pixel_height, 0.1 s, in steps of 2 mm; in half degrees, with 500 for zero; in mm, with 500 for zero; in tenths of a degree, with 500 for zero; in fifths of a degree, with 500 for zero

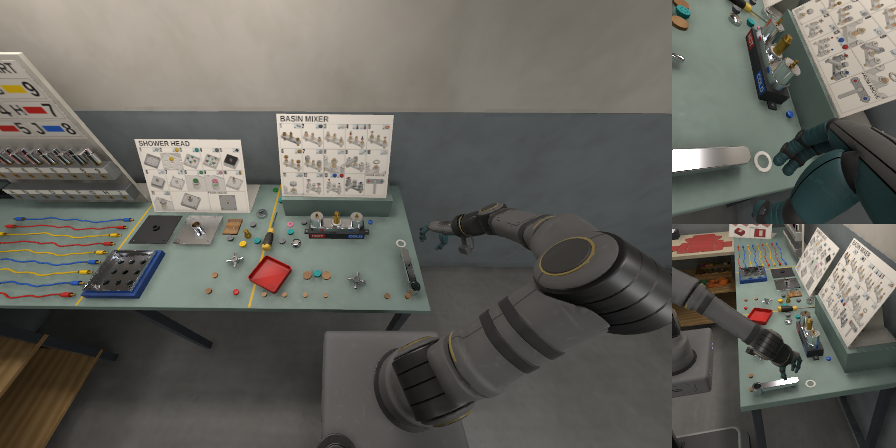R 309 598 421, 2 100 -3, -67 3 74, 36, tips 13 17 104, 20 65 105, 5 65 106. Base. Head 0 50. Camera 1526, 0 77 64, 100 0 0

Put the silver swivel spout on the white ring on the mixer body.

R425247459501476501506t500496500i500501500m500501500 B500500500
